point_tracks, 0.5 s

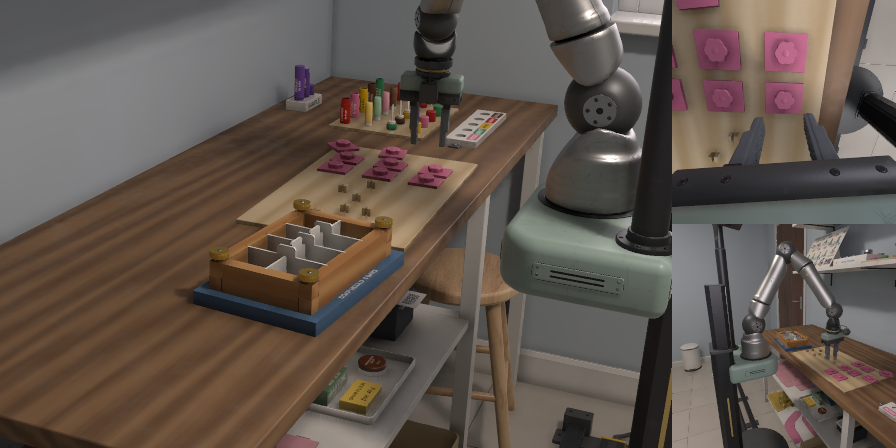R 173 -160 1956, -3 93 35, 97 11 -21, 42. Base. Camera 639, 4 -93 -36
0: (431.7, 74.1, 1.913)
1: (411.1, 135.8, 1.962)
2: (444.1, 139.0, 1.949)
base: (0.000, 0.000, 0.000)

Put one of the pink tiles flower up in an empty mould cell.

0: (431.4, 89.2, 1.926)
1: (411.5, 149.6, 1.979)
2: (443.4, 153.9, 1.959)
